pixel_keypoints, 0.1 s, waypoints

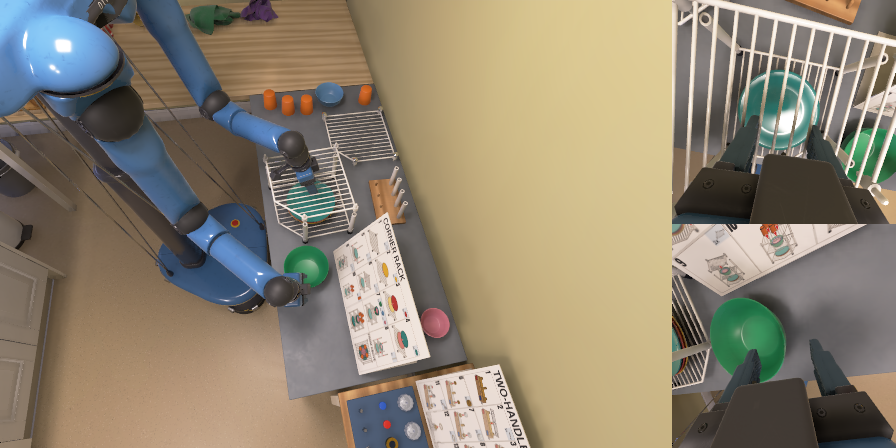R -106 203 1115, 17 14 97, 4 99 -15, 64. L -84 -138 1185, 18 37 91, 26 88 -41, 61. Base. Camera 1997, 7 -44 -90

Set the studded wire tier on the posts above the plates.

R455597500465574500466615500 L465412507477452509473426505 B500500500
